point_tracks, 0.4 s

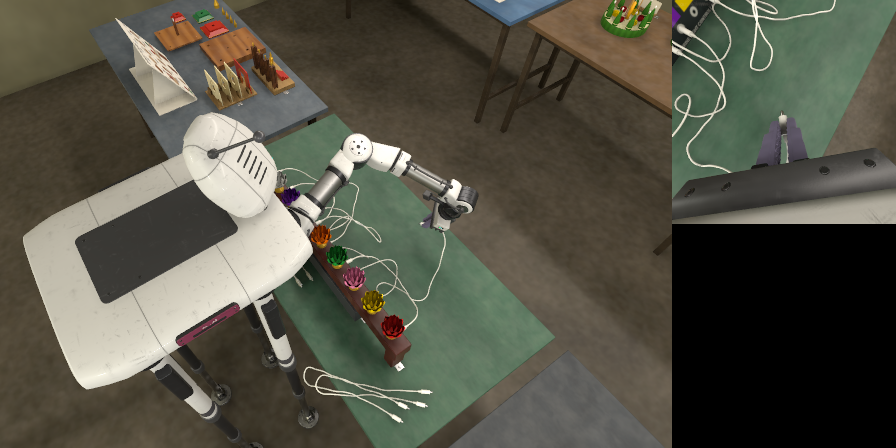R 311 -4 1579, -35 31 88, 25 -88 40, 10. Base. Camera 2248, -2 -57 -82
0: (445.1, 210.3, 1.473)
1: (424.6, 225.6, 1.573)
2: (426.1, 217.9, 1.586)
base: (0.000, 0.000, 0.000)

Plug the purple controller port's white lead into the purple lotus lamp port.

0: (424.3, 192.7, 1.500)
1: (406.3, 214.3, 1.588)
2: (405.6, 209.6, 1.598)
